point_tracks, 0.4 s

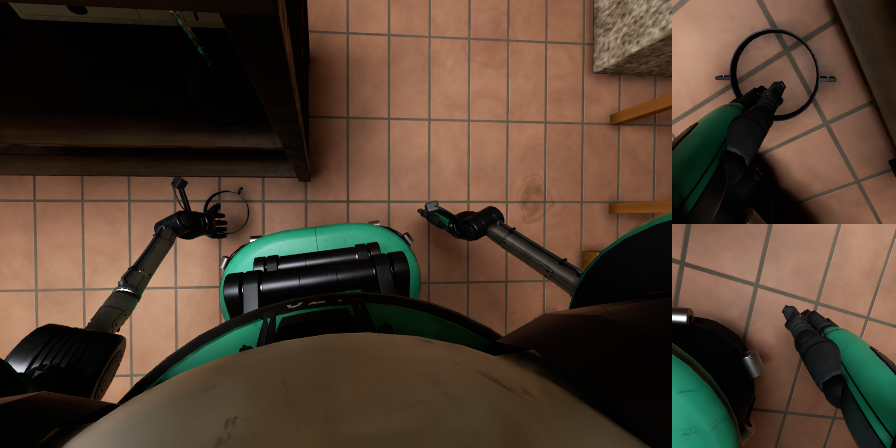R 256 44 771, -31 63 71, 23 -68 70, 30, tips 56 104 74, 27 143 97, 4 153 102, -17 145 98, -39 123 85. L -287 -26 811, 75 -12 65, 64 -8 -76, 30, tips 56 -104 74, 27 -144 97, 4 -153 102, -18 -145 97, -40 -122 85. Base. Head -8 62. Camera 961, 7 1 -100
0: (449.7, 210.8, 0.685)
1: (424.1, 244.7, 0.754)
2: (424.1, 232.3, 0.788)
3: (0.056, 0.104, 0.074)
4: (0.027, 0.143, 0.097)
5: (0.004, 0.153, 0.102)
6: (-0.017, 0.145, 0.098)
7: (-0.039, 0.123, 0.085)
10: (197.2, 219.0, 0.734)
11: (243.4, 213.5, 0.792)
12: (237.3, 215.3, 0.830)
13: (0.056, -0.104, 0.074)
14: (0.027, -0.144, 0.097)
15: (0.004, -0.153, 0.102)
16: (-0.018, -0.145, 0.097)
17: (-0.040, -0.122, 0.085)
base: (0.000, 0.000, 0.000)
head: (-0.141, 1.081)

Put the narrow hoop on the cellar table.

0: (449.7, 210.8, 0.685)
1: (424.1, 244.7, 0.754)
2: (424.1, 232.4, 0.788)
3: (0.056, 0.103, 0.075)
4: (0.027, 0.143, 0.096)
5: (0.005, 0.153, 0.102)
6: (-0.017, 0.144, 0.098)
7: (-0.039, 0.123, 0.086)
10: (199.5, 220.9, 0.735)
11: (241.7, 203.8, 0.792)
12: (236.8, 208.9, 0.830)
